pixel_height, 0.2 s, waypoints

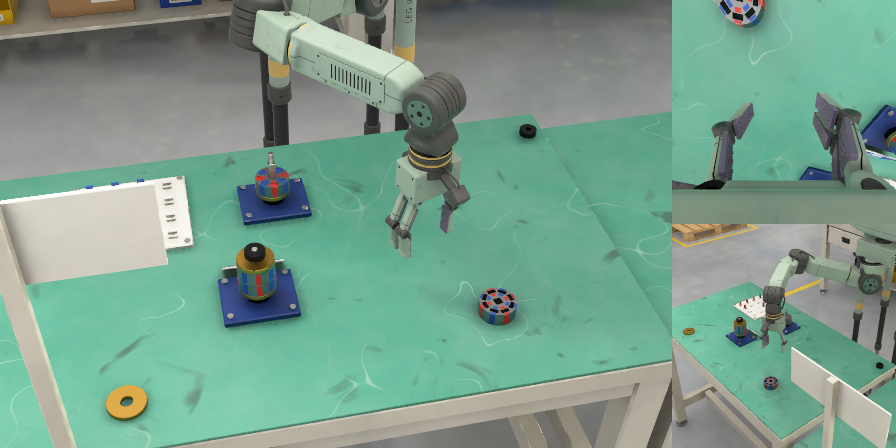R 133 989 1089, 0 100 0, -85 0 -53, 77. Base. Camera 1088, 0 67 75, 100 0 0

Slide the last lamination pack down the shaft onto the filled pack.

R452250088499508499500 B500500500
